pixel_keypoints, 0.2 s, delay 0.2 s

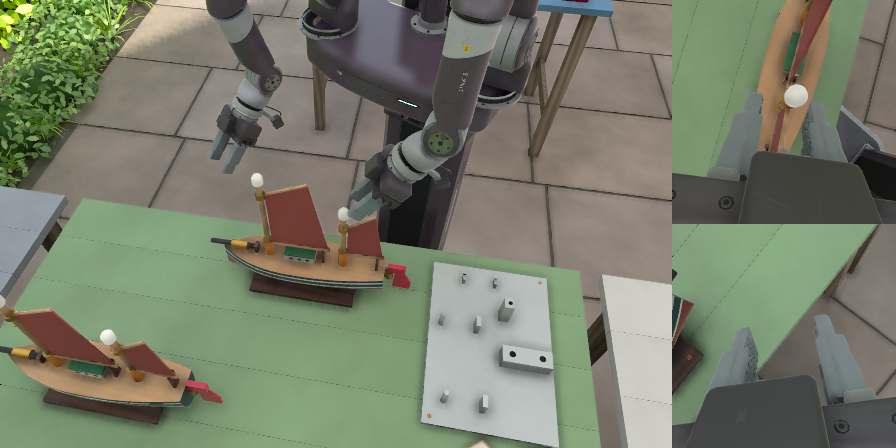R -262 -144 1198, -48 78 39, -61 -62 49, 47. L 40 -36 952, -57 47 67, 7 -78 62, 34. Base. Camera 1028, 0 -61 -79

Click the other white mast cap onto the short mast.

R407338500 L571423478524472466531506466 B500500500
